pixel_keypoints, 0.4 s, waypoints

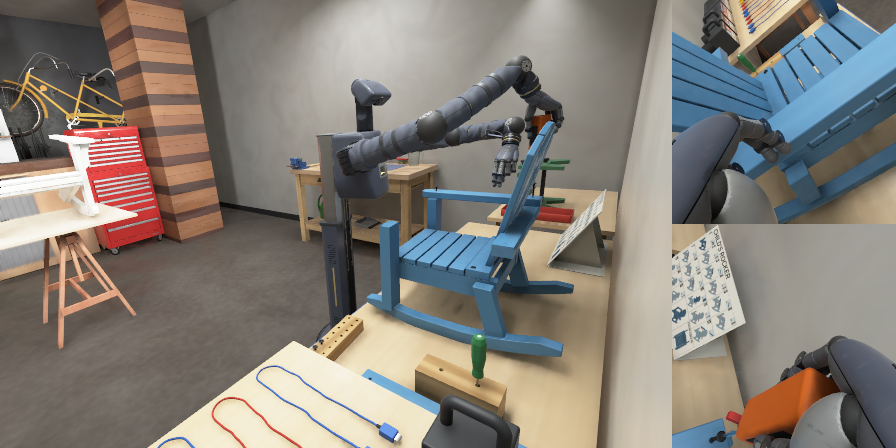R 656 -291 1061, 7 95 30, 99 -10 10, 37, tips 19 20 124, 20 71 126, 5 73 126, -12 65 122, -28 67 109. L 626 -164 1253, 7 95 30, 60 -28 75, 73, tips 15 -3 125, 24 -91 126, 7 -91 126, -10 -40 65, -21 -39 60. Base. Camera 664, -7 -95 -30

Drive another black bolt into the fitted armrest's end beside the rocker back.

R705308501694367502707366500t500529492i499485496m500488497r501500500l500500500 L664387500665431503659438497t500501500i500500500m500500500l501500500 B500500500
